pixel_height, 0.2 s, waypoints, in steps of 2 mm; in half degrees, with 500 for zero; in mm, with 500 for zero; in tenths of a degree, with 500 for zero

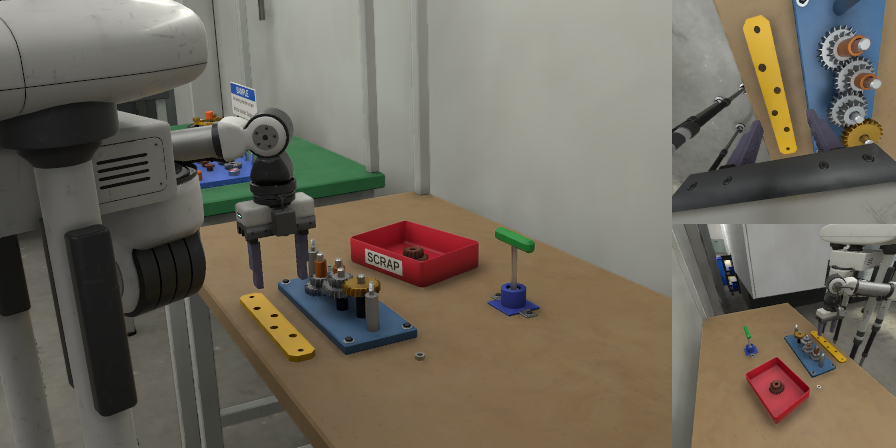R -108 432 1133, 0 100 0, 91 0 42, 61. Base. Camera 1340, -2 30 95, 100 5 0

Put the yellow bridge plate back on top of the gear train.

R272305428500501500500 B500500500
